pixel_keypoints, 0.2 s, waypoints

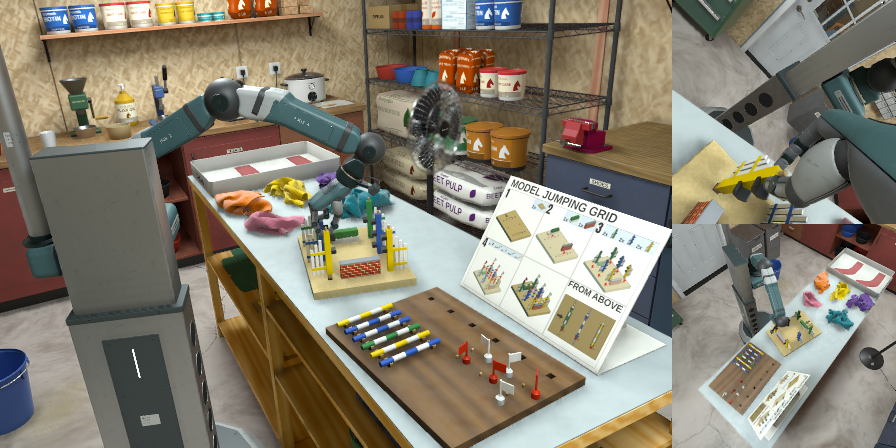R -24 16 1376, 2 83 55, -98 12 -14, 2, tips 16 35 124, 16 60 125, 7 45 62. Base. Camera 684, -7 -93 -37

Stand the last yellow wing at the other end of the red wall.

R488451502493511502487513502t502517494i502484494m500500500 B500500500
